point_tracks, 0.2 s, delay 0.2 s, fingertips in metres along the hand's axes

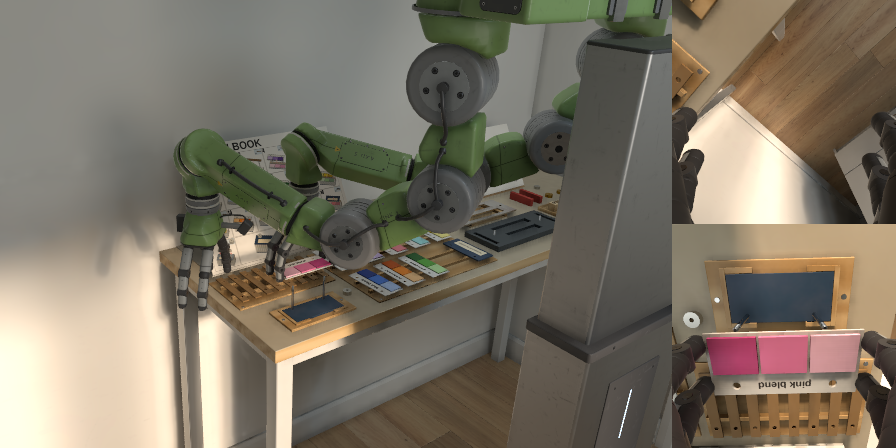R -71 83 1391, -4 92 38, -79 20 -58, 116, tips 18 -66 147, 18 66 147, -18 66 147, -18 -66 147. L -245 111 1262, -4 92 39, -15 38 -91, 126, tips 18 74 147, 18 -74 147, -18 -74 147, -18 74 147. Base. Camera 711, 4 -92 -39
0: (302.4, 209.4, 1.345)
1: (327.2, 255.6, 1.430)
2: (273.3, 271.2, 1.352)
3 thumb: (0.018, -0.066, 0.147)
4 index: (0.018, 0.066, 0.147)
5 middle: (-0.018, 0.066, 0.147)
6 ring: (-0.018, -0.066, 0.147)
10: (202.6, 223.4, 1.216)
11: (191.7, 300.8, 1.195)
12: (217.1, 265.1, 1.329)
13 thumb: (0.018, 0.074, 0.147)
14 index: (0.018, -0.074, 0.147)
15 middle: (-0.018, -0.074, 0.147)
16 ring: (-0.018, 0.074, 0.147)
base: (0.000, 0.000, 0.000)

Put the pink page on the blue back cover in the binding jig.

0: (313.5, 219.6, 1.326)
1: (335.2, 266.6, 1.407)
2: (287.2, 281.2, 1.337)
3 thumb: (0.018, -0.061, 0.149)
4 index: (0.018, 0.057, 0.150)
5 middle: (-0.018, 0.057, 0.150)
6 ring: (-0.018, -0.057, 0.150)
10: (202.6, 223.4, 1.215)
11: (191.7, 300.8, 1.195)
12: (217.1, 265.1, 1.329)
